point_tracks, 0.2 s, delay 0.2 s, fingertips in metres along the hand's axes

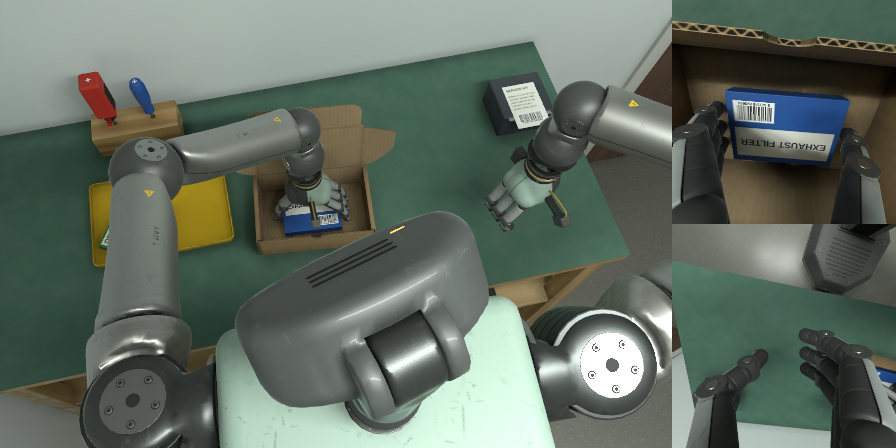R 331 -29 1088, -1 41 91, -89 42 -20, 36, tips 0 -28 145, 23 26 147, 0 26 147, -23 26 147. L -53 -29 1282, 3 41 91, -99 13 -3, 126, tips 0 76 145, 23 -74 146, 0 -74 146, -23 -74 146. Base. Camera 2004, 0 -41 -91
0: (535.3, 176.0, 0.978)
1: (526.9, 201.2, 1.093)
2: (501.9, 213.7, 1.082)
3 thumb: (0.000, -0.028, 0.145)
4 index: (0.023, 0.026, 0.147)
5 middle: (0.000, 0.026, 0.147)
6 ring: (-0.023, 0.026, 0.147)
10: (306.7, 183.7, 1.173)
11: (277.2, 214.0, 1.280)
12: (344.0, 205.6, 1.284)
13 thumb: (0.000, 0.076, 0.145)
14 index: (0.023, -0.074, 0.146)
15 middle: (0.000, -0.074, 0.146)
16 ring: (-0.023, -0.074, 0.146)
base: (0.000, 0.000, 0.000)

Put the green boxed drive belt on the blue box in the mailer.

0: (535.2, 176.0, 0.978)
1: (527.0, 201.1, 1.093)
2: (501.8, 213.7, 1.082)
4 index: (0.023, 0.026, 0.146)
10: (303.8, 167.6, 1.114)
11: (273.2, 200.8, 1.221)
12: (343.1, 192.1, 1.225)
14 index: (0.023, -0.073, 0.146)
15 middle: (0.000, -0.073, 0.146)
16 ring: (-0.023, -0.075, 0.146)
